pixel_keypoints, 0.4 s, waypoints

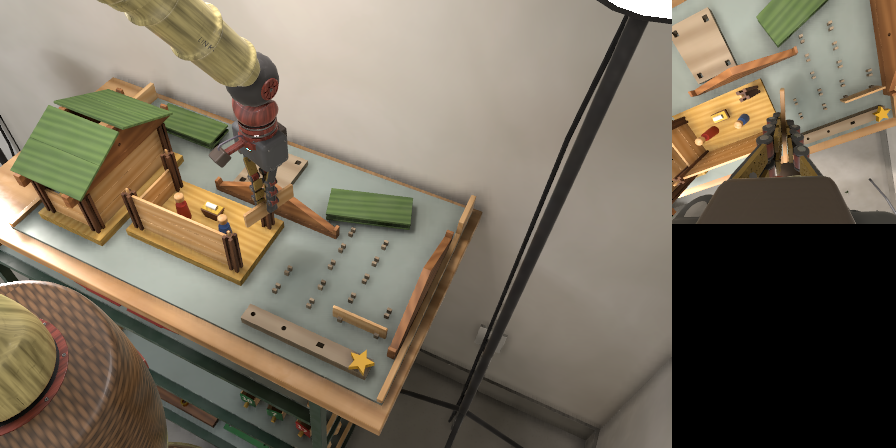R -128 -43 1093, 0 64 77, 69 56 -46, 5. Base. Camera 1025, 0 -63 -77

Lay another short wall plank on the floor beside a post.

R401385525404451520412457526 B500500500
